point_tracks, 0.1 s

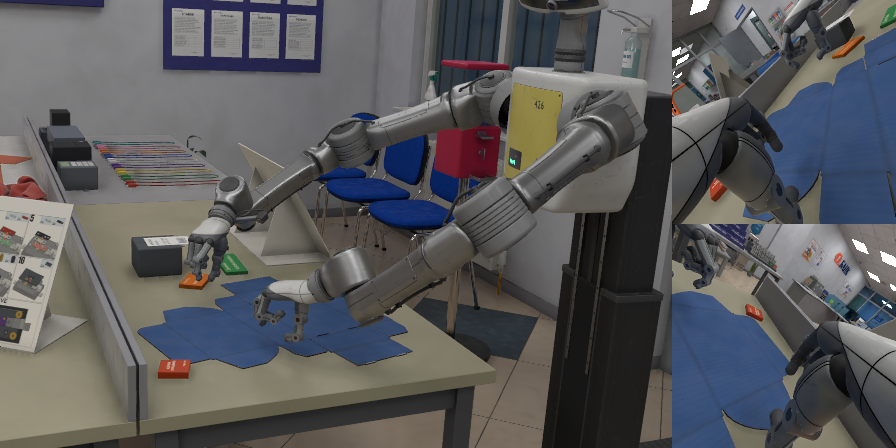R -293 125 1852, -15 99 -5, -31 -9 -94, 29, tips 15 19 123, 16 82 124, 7 47 80, -11 43 72. L -124 215 1655, -33 87 35, 86 44 -28, 29, tips 14 -19 123, 17 -80 123, 7 -47 80, -11 -43 71. Base. Camera 667, 5 -97 -25
0: (212.7, 225.9, 1.857)
1: (209.3, 279.1, 1.875)
2: (199.2, 278.5, 1.829)
3: (0.015, 0.019, 0.123)
4: (0.016, 0.082, 0.124)
5: (0.007, 0.047, 0.080)
6: (-0.011, 0.043, 0.072)
10: (291.9, 279.2, 1.613)
11: (283.3, 336.0, 1.648)
12: (262.9, 324.5, 1.662)
13: (0.014, -0.019, 0.123)
14: (0.017, -0.080, 0.123)
15: (0.007, -0.047, 0.080)
16: (-0.011, -0.043, 0.071)
base: (0.000, 0.000, 0.000)

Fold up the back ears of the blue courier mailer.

0: (212.5, 239.2, 1.864)
1: (208.7, 292.1, 1.881)
2: (198.8, 291.8, 1.836)
3: (0.014, 0.019, 0.122)
4: (0.016, 0.082, 0.123)
6: (-0.011, 0.043, 0.071)
10: (291.7, 282.0, 1.614)
11: (283.1, 338.6, 1.650)
12: (262.7, 327.1, 1.663)
13: (0.014, -0.020, 0.122)
14: (0.016, -0.081, 0.123)
15: (0.007, -0.047, 0.081)
